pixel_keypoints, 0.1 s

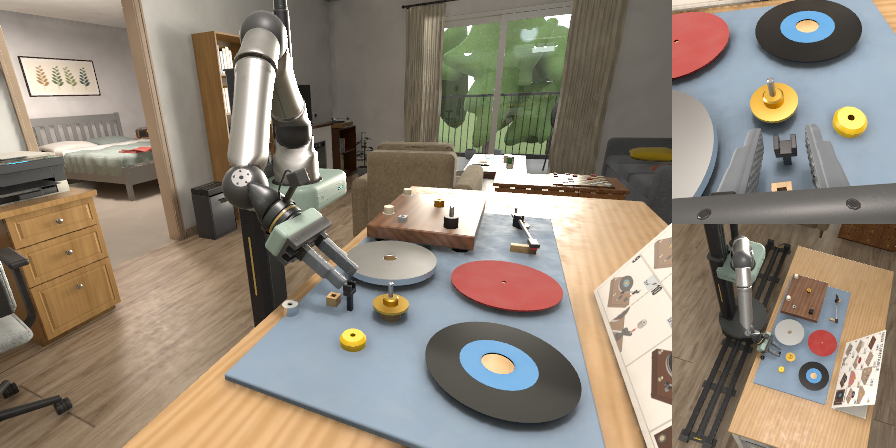R 12 79 579, 75 64 -18, -47 31 -83, 34. Base. Camera 343, -4 -94 -33

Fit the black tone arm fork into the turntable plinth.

R457511501518571502503593502
